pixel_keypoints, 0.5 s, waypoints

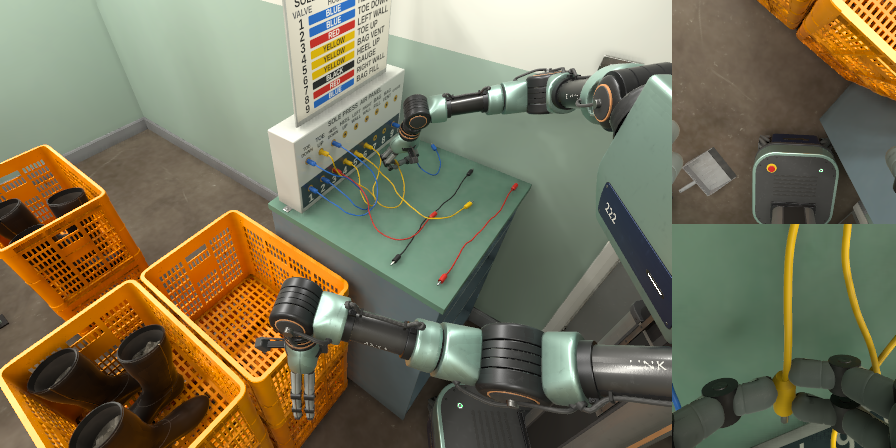R 195 -189 1233, -9 47 88, -95 23 -22, 6, tips 0 -13 130, 12 10 131, -12 12 131. L -54 289 746, 2 70 72, 7 -72 69, 126, tips 0 75 145, 12 -74 147, -12 -74 147. Base. Camera 823, -2 -69 -72

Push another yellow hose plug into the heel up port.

R539332421530377423526380420t500516489i500488493m500485491 L467676500 B500500500
